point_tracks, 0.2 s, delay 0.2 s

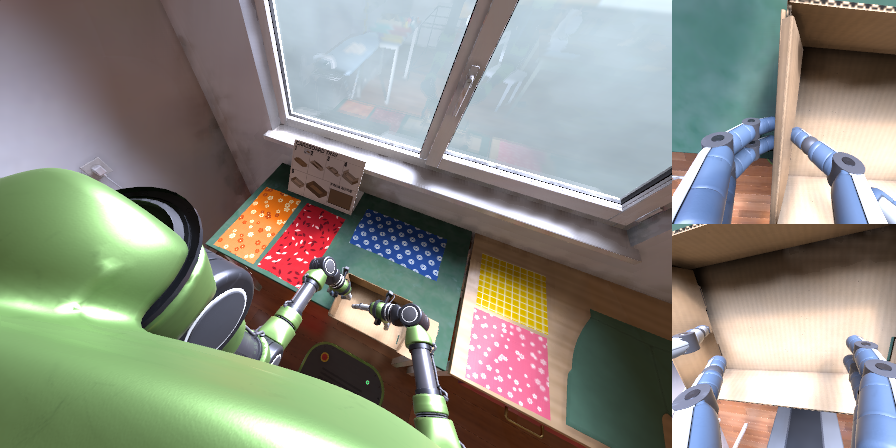R 138 364 889, -19 47 86, 87 49 -8, 126, tips 0 -74 146, 12 75 147, -12 74 147. L 16 307 966, 0 57 82, 89 37 -26, 12, tips 0 14 147, 12 -15 146, -12 -15 146. Base. Camera 1010, 0 -56 -83
0: (380.7, 310.8, 0.786)
1: (353.6, 305.3, 0.895)
2: (386.1, 324.4, 0.884)
3: (0.000, -0.074, 0.146)
4: (0.012, 0.075, 0.147)
5: (-0.012, 0.074, 0.147)
10: (339.1, 284.8, 0.867)
11: (342.0, 295.9, 0.962)
12: (335.4, 292.5, 0.970)
13: (0.000, 0.014, 0.147)
14: (0.012, -0.015, 0.146)
15: (-0.012, -0.015, 0.146)
base: (0.000, 0.000, 0.000)

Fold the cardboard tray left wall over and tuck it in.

0: (365.0, 308.2, 0.791)
1: (337.2, 300.8, 0.892)
2: (367.7, 320.1, 0.897)
3: (0.000, -0.075, 0.146)
4: (0.012, 0.074, 0.147)
5: (-0.012, 0.074, 0.146)
10: (339.2, 284.7, 0.868)
11: (340.9, 295.2, 0.964)
12: (336.7, 293.1, 0.969)
13: (0.000, -0.006, 0.137)
14: (0.012, 0.001, 0.140)
15: (-0.012, 0.001, 0.140)
